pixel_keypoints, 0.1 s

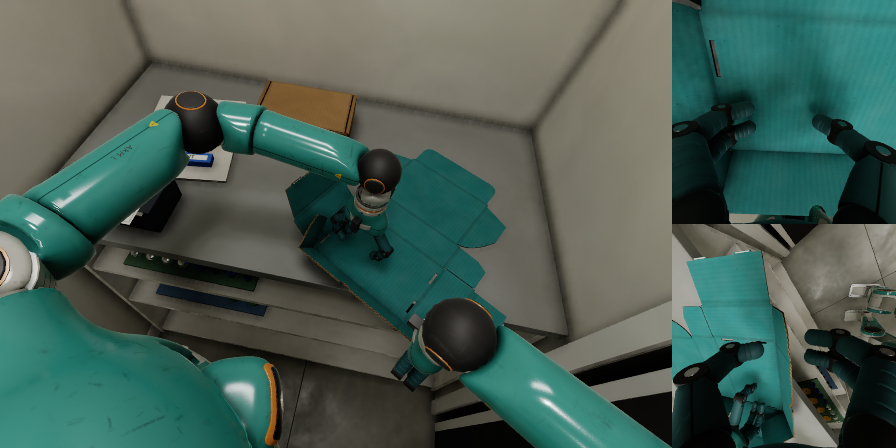R 147 200 571, 9 38 92, -66 71 -22, 40, tips 0 -29 130, 12 28 130, -12 28 130. L 50 44 750, -8 55 83, 75 59 -31, 60, tips 0 39 138, 12 -38 139, -12 -38 138. Base. Camera 667, 7 -55 -83

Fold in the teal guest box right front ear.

R601673501597661500578699502t500500500i500500500m500499500 L530483499534545500508515498t500500500i500500500m500500500 B500500500
